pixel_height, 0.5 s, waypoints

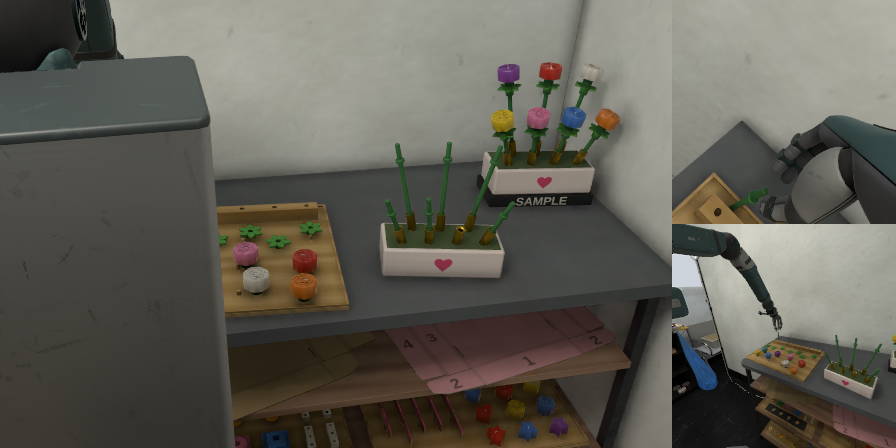R -386 541 1110, 0 100 0, -22 0 97, 24, tips 15 27 124, 24 67 125, 6 67 125. Base. Camera 669, 1 51 86, 100 -2 0

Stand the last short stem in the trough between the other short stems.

R115189072500500500499t500500500i500500500m500499500 B500500500
